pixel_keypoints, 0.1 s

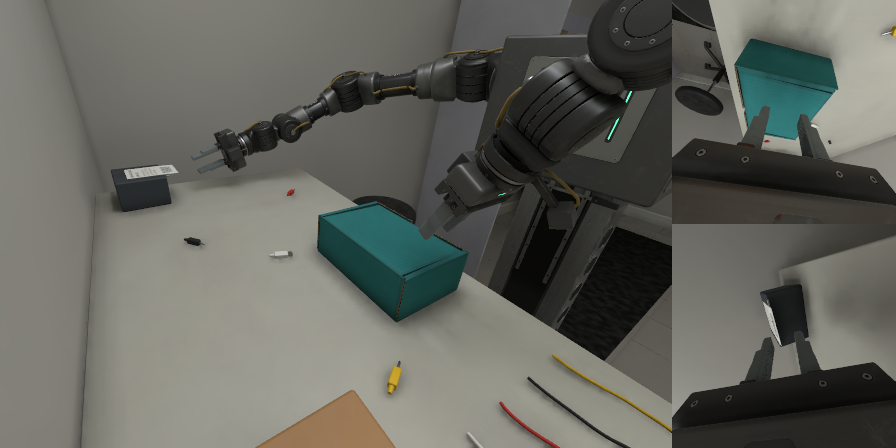R -386 -171 863, -78 48 -39, 17 77 61, 30. L 156 3 463, -33 56 76, -83 22 -52, 40. Base. Camera 1159, 6 -88 -47

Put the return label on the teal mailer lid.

R402384499360397499367421499 L658423498588511499613497499 B500500502
